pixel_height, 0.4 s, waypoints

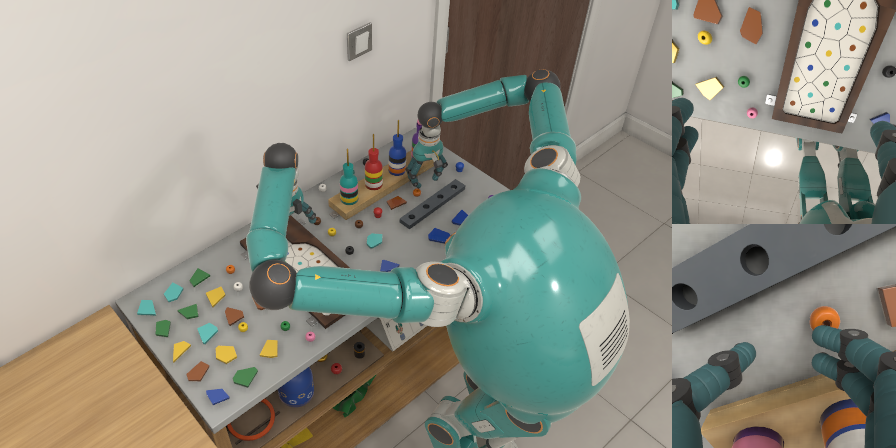R 209 1394 1540, 0 100 0, -94 0 -35, 42, tips 0 -30 146, 12 29 146, -12 29 147. L -156 1182 1121, 0 100 0, 65 0 76, 126, tips 0 75 145, 12 -74 147, -12 -74 147. Base. Camera 1434, -3 71 70, 100 4 0

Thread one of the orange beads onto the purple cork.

R419179053500483500501t500500500i500500500m500500500 L290235252
